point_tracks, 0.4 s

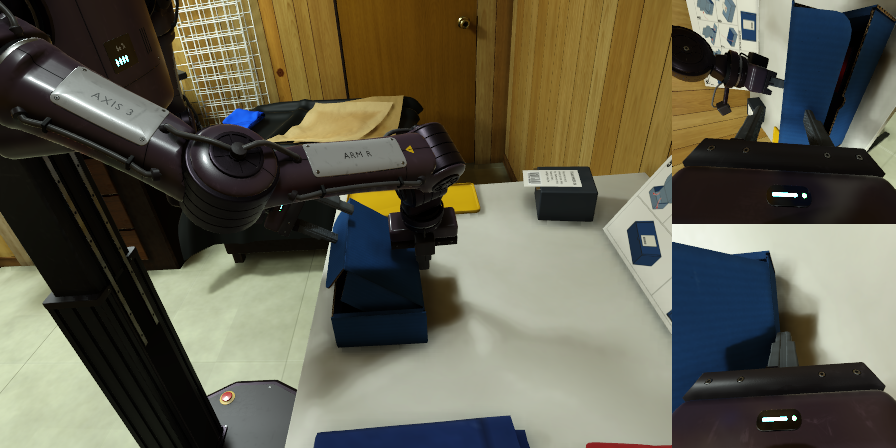R 163 71 842, 16 66 74, 99 -10 -13, 0. L 5 -2 808, 91 37 18, -41 75 52, 57. Base. Camera 1405, -15 -83 -54
0: (421.1, 218.1, 0.753)
1: (417.0, 261.3, 0.843)
2: (427.9, 260.4, 0.841)
10: (275.2, 196.0, 0.786)
11: (329.1, 237.6, 0.828)
12: (347.1, 205.0, 0.788)
base: (0.000, 0.000, 0.000)

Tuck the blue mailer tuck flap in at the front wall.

0: (419.9, 218.3, 0.754)
1: (416.1, 261.9, 0.844)
2: (427.0, 261.0, 0.841)
10: (279.7, 207.6, 0.798)
11: (332.2, 246.9, 0.839)
12: (347.6, 223.3, 0.808)
